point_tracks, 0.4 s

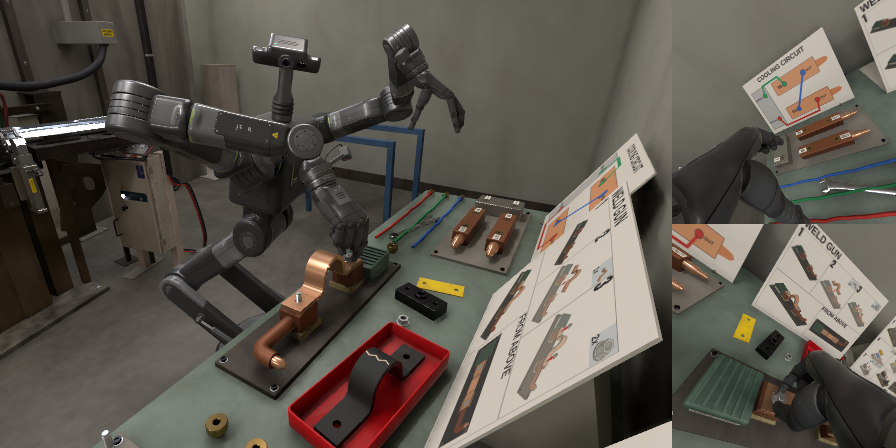R 24 57 756, -1 91 41, 74 28 -61, 4, tips 14 34 124, 15 61 125, 6 45 64, -10 42 56, -22 41 51. L 256 -253 1003, -1 91 40, -96 -12 25, 96, tips 15 12 123, 21 -106 124, 4 -106 125, -13 -107 122, -28 -104 102. Base. Camera 437, 1 -92 -40
0: (349.0, 194.3, 0.707)
1: (342.7, 250.0, 0.763)
2: (352.0, 254.0, 0.749)
3: (0.014, 0.034, 0.124)
4: (0.015, 0.061, 0.125)
5: (0.006, 0.045, 0.064)
6: (-0.010, 0.042, 0.056)
7: (-0.022, 0.041, 0.051)
10: (438.9, 76.5, 0.954)
11: (411.0, 124.5, 1.017)
12: (456.6, 127.0, 0.988)
13: (0.015, 0.012, 0.123)
14: (0.021, -0.106, 0.124)
15: (0.004, -0.106, 0.125)
16: (-0.013, -0.107, 0.122)
17: (-0.028, -0.104, 0.102)
base: (0.000, 0.000, 0.000)

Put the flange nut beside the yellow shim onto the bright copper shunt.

0: (348.5, 194.1, 0.706)
1: (347.0, 249.7, 0.764)
2: (346.9, 254.5, 0.746)
3: (0.017, 0.045, 0.121)
4: (0.018, 0.049, 0.121)
5: (0.006, 0.045, 0.062)
10: (439.0, 76.6, 0.954)
11: (411.0, 124.6, 1.017)
12: (456.7, 127.2, 0.988)
